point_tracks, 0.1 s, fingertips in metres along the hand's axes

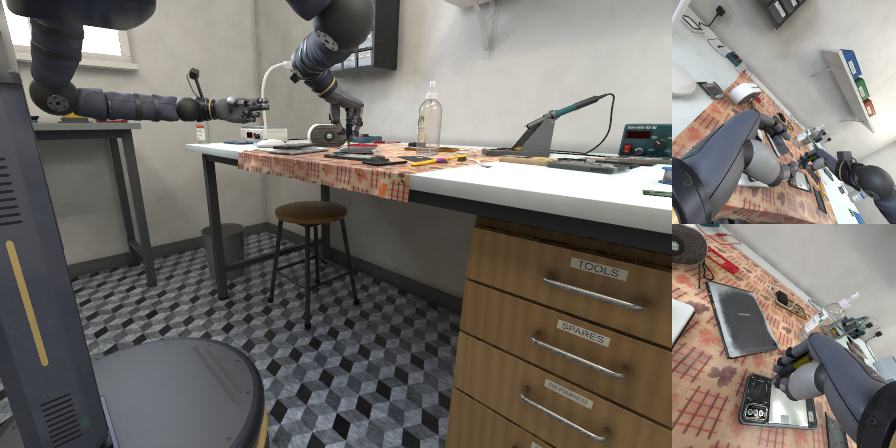R 33 -243 942, 13 91 39, 82 -31 47, 1, tips 18 38 124, 24 55 126, 5 52 125, -10 43 56, -22 42 51. L -229 -357 1011, 85 15 -50, -53 25 -81, 35, tips 15 -22 124, 24 -72 125, 6 -72 125, -10 -40 66, -22 -39 59. Base. Camera 856, 0 -96 -29
0: (341.6, 89.1, 0.895)
1: (343.7, 136.0, 0.937)
2: (349.7, 134.6, 0.946)
3 thumb: (0.018, 0.038, 0.124)
4 index: (0.024, 0.055, 0.126)
5 middle: (0.005, 0.052, 0.125)
6 ring: (-0.010, 0.043, 0.056)
7 little: (-0.022, 0.042, 0.051)
10: (230.0, 104.0, 1.072)
11: (251.3, 102.7, 0.989)
12: (264.4, 103.3, 1.034)
13 thumb: (0.015, -0.022, 0.124)
14 index: (0.024, -0.072, 0.125)
15 middle: (0.006, -0.072, 0.125)
16 ring: (-0.010, -0.040, 0.066)
17 little: (-0.022, -0.039, 0.059)
base: (0.000, 0.000, 0.000)

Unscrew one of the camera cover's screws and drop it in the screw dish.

0: (342.9, 92.3, 0.895)
1: (344.4, 139.1, 0.937)
2: (349.6, 137.7, 0.948)
3 thumb: (0.016, 0.055, 0.117)
4 index: (0.021, 0.043, 0.122)
5 middle: (0.006, 0.046, 0.121)
10: (230.4, 104.3, 1.073)
11: (251.8, 103.0, 0.991)
12: (264.8, 103.7, 1.035)
13 thumb: (0.016, -0.022, 0.124)
14 index: (0.024, -0.071, 0.125)
17 little: (-0.021, -0.039, 0.059)
